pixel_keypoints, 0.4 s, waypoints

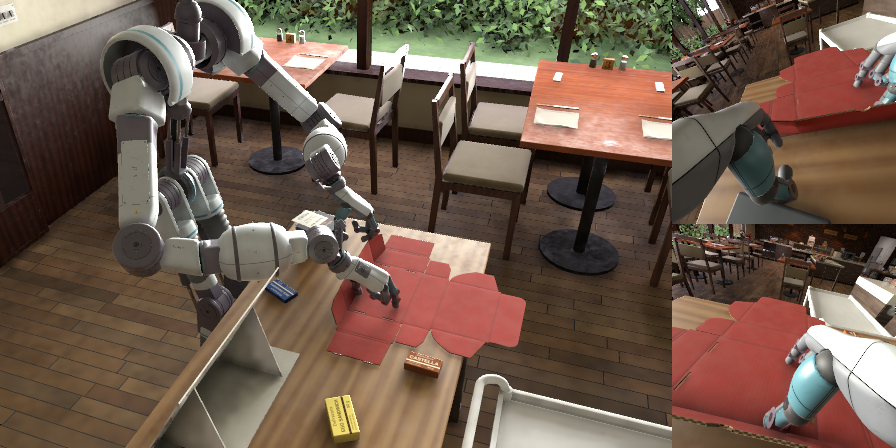R 112 201 1688, 17 62 77, 88 25 -40, 62, tips 24 2 153, 22 114 154, 9 54 93. L 58 51 1876, -7 93 35, -100 -9 3, 21, tips 25 -29 134, 25 -86 135, 8 -54 93. Base. Camera 1111, -1 -84 -54

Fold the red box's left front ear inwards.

R533578509528608506550620509t495505500i500497500m500500500 L534465495522518497538522493t500503499i499489499m500500500 B500500500
